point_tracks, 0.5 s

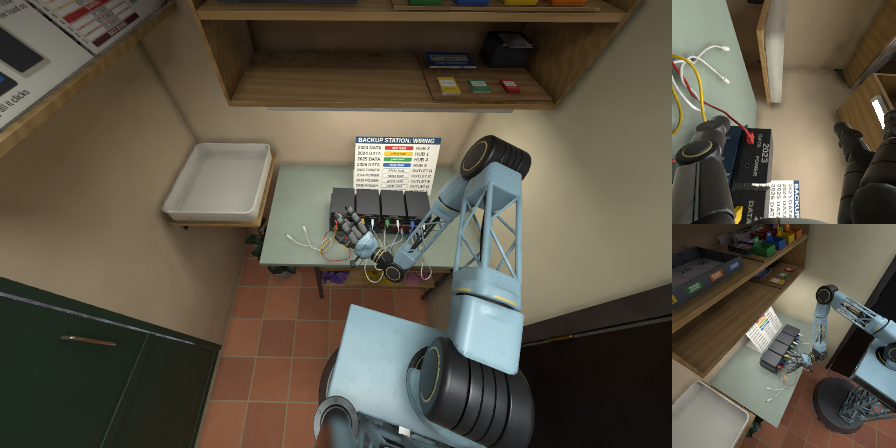R 15 19 985, -78 -53 34, 1 -54 -84, 145, tips 0 -87 177, 30 125 157, 0 82 181, -30 125 157. Base. Camera 999, 0 -55 -83
0: (362.0, 243.9, 0.944)
1: (338.1, 237.4, 1.054)
2: (339.0, 216.4, 0.915)
3: (0.000, -0.087, 0.177)
4: (0.030, 0.125, 0.157)
5: (0.000, 0.082, 0.181)
6: (-0.030, 0.125, 0.157)
base: (0.000, 0.000, 0.000)

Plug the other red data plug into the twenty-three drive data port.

0: (362.0, 243.9, 0.944)
1: (338.3, 233.6, 1.026)
2: (338.8, 221.2, 0.943)
3: (0.000, -0.053, 0.184)
4: (0.030, 0.125, 0.156)
5: (0.000, 0.045, 0.186)
